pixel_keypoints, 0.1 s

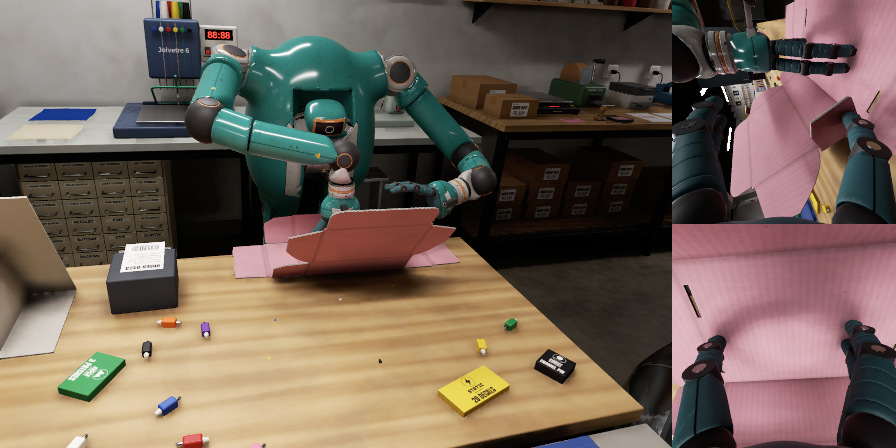R 4 65 1150, -5 91 42, 98 -5 21, 126, tips 0 -75 146, 12 74 147, -12 74 147. L 145 -16 1104, -88 38 -29, 24 87 43, 126, tips 0 76 144, 12 -74 147, -12 -74 147. Base. Camera 564, 5 -90 -43

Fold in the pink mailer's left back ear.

R502477505472548506527543504t500513504i500492503m500497501 L607461501570529502559445501t500499500
